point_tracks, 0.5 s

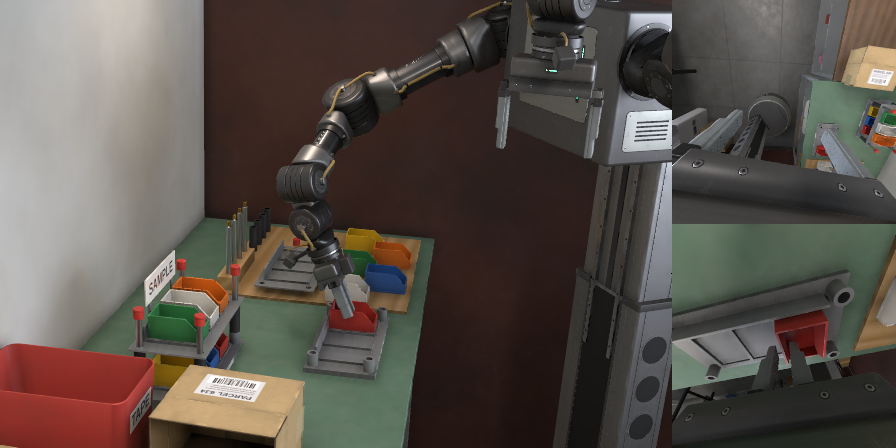R 24 178 1878, 35 90 24, 16 -31 94, 17. L 294 -113 1271, -4 94 33, -95 -14 29, 110. Base. Camera 840, 4 -94 -33
0: (326.0, 256.9, 1.849)
1: (345.4, 312.1, 1.860)
2: (347.9, 305.0, 1.895)
10: (553.8, 57.2, 1.231)
11: (497.5, 137.6, 1.290)
12: (591.1, 148.3, 1.252)
base: (0.000, 0.000, 0.000)

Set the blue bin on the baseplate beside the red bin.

0: (343.4, 220.5, 1.888)
1: (356.8, 276.7, 1.899)
2: (359.6, 269.2, 1.940)
10: (553.9, 57.2, 1.232)
11: (497.6, 137.5, 1.290)
12: (591.2, 148.2, 1.252)
